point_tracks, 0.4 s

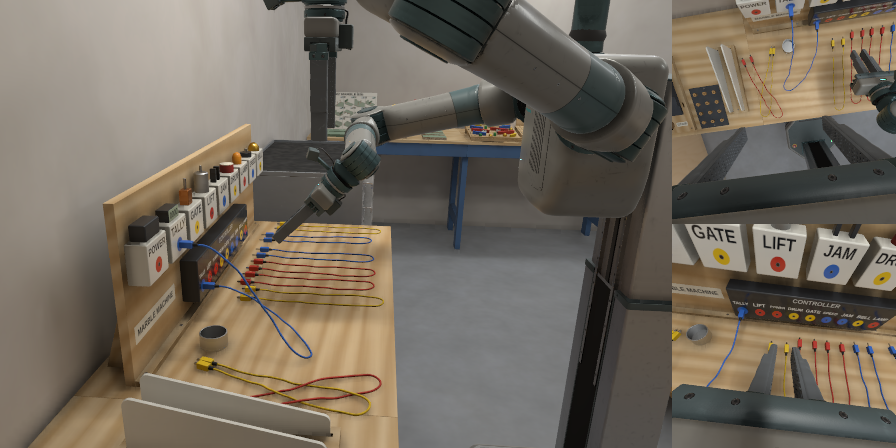R -129 24 1262, -71 64 31, 13 -31 94, 24. L -20 -160 885, -1 95 31, 8 -31 95, 128. Base. Camera 583, 1 -95 -31
0: (315.7, 200.1, 1.225)
1: (277.9, 236.4, 1.242)
2: (282.2, 230.3, 1.283)
10: (323.3, 49.0, 0.847)
11: (327.3, 119.7, 0.955)
12: (317.8, 132.5, 0.815)
base: (0.000, 0.000, 0.000)

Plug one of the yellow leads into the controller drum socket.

0: (296.3, 235.7, 1.283)
1: (260.4, 270.5, 1.296)
2: (264.1, 263.6, 1.337)
10: (323.4, 48.9, 0.847)
11: (327.3, 119.7, 0.955)
12: (317.9, 132.5, 0.815)
base: (0.000, 0.000, -0.001)
